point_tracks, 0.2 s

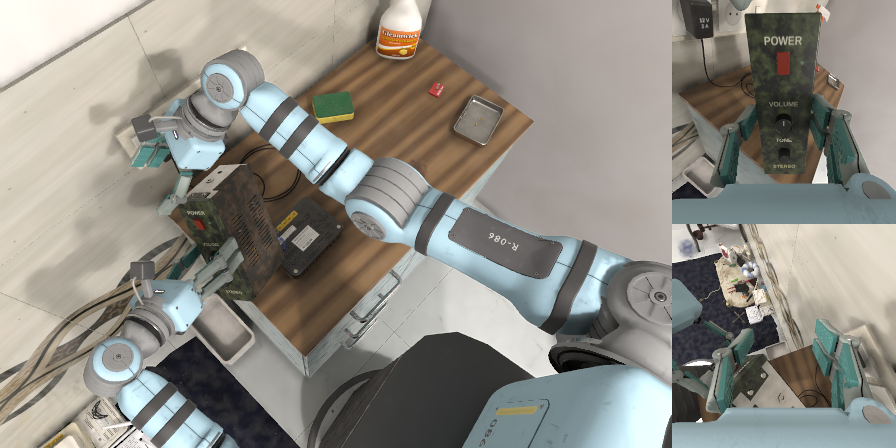R -273 -62 700, -64 50 59, -42 -86 27, 76. L -202 47 751, 35 -58 74, 91 1 -42, 65. Camera 952, 4 -39 -92
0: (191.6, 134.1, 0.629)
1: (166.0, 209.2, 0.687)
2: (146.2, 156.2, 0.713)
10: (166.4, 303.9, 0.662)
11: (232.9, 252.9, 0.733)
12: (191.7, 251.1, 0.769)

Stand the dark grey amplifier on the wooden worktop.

0: (202.1, 129.8, 0.625)
1: (186.3, 213.5, 0.681)
2: (152.7, 157.0, 0.707)
10: (164.3, 302.9, 0.655)
11: (231.2, 258.9, 0.737)
12: (192.0, 252.1, 0.762)
